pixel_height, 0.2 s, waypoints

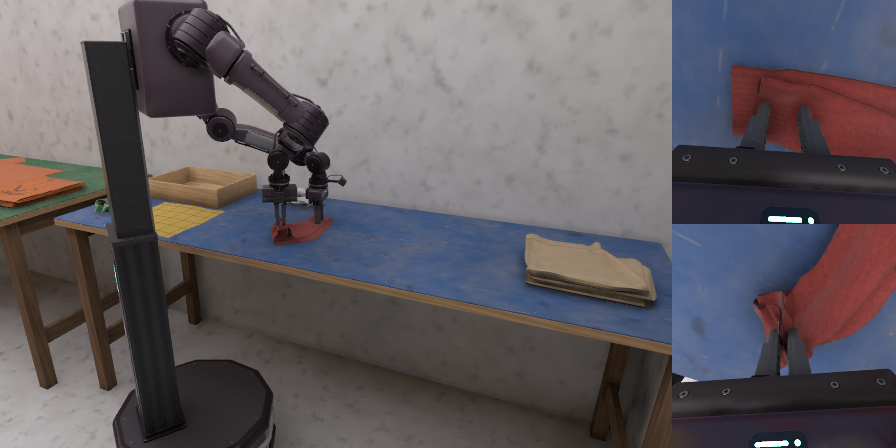R -180 513 1415, -1 100 0, 99 1 12, 7. L -60 560 1570, 0 100 0, -21 1 -98, 30. Base. Camera 576, 0 35 94, 100 0 0

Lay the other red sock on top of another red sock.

R277219068500502500499 L318219014500499500501 B500500500
